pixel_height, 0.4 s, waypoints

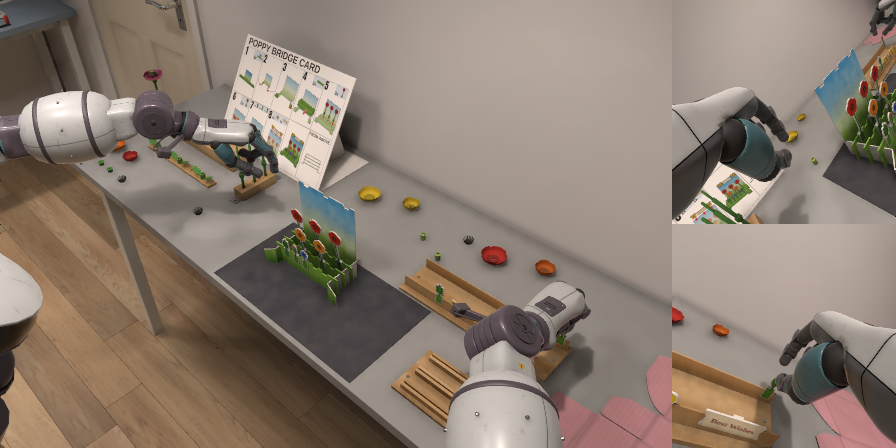R 361 843 704, 36 89 28, 72 -46 53, 0, tips 24 59 150, 30 96 154, 9 55 93. L -212 771 1121, 37 93 7, -91 38 -16, 0, tips 24 -60 149, 30 -96 155, 8 -54 93. Base. Camera 922, -3 64 77, 100 4 0

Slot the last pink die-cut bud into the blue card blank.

R563329077500500499501t500500500i500500500m500500500 L256171151t500500500i500500500m500500500 B500500500
